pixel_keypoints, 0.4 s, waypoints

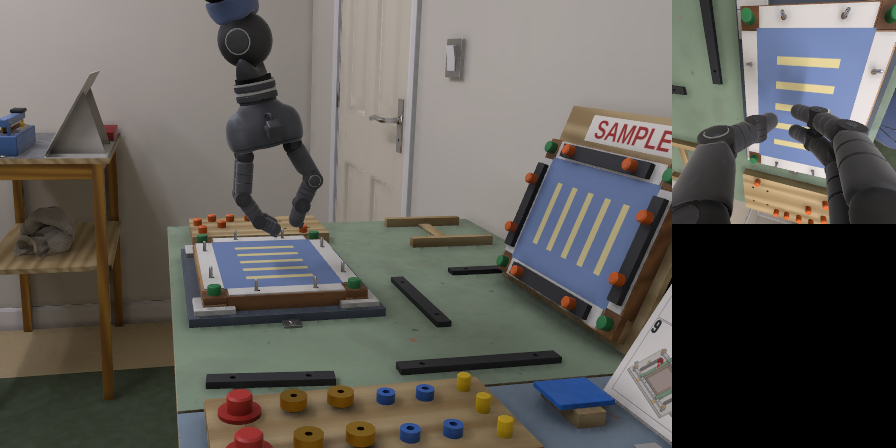R -80 -10 1070, 18 94 28, -95 24 -18, 15, tips 0 -20 176, 15 18 178, -15 18 178. Base. Camera 339, 3 -97 -23

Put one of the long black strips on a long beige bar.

R477364514486482509464483508i500500500m500501500 B500500500
